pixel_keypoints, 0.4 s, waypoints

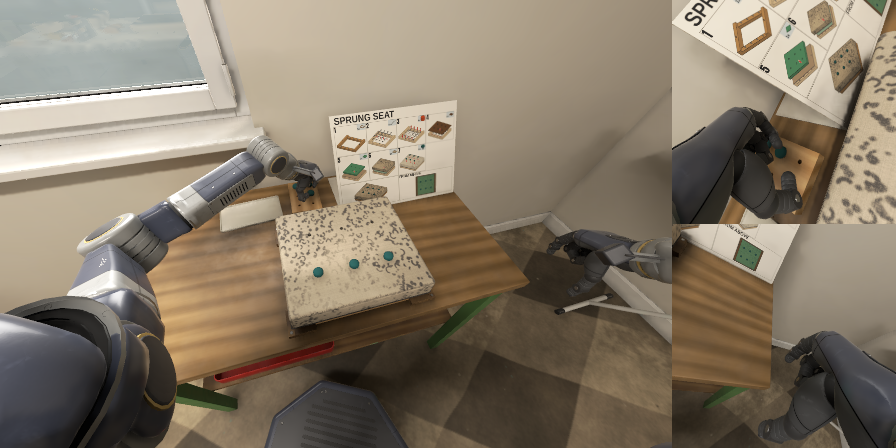R 465 92 504, 0 64 77, 13 -76 64, 54, tips 15 0 124, 15 94 125, 6 44 75, -10 41 66, -21 39 59. L -78 -95 745, 2 61 79, -43 72 -54, 18, tips 17 -24 107, 17 -70 108, 7 -43 74, -10 -40 66, -21 -39 59. Base. Head 11 50. Camera 611, 0 -64 -77

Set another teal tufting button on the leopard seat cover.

R774512500731588504717545496t500500500i500500500m500500500r500500499l500500499 L469399622471449606476436610t499500501i500500500m500500499r500500500l500500500 B500500500
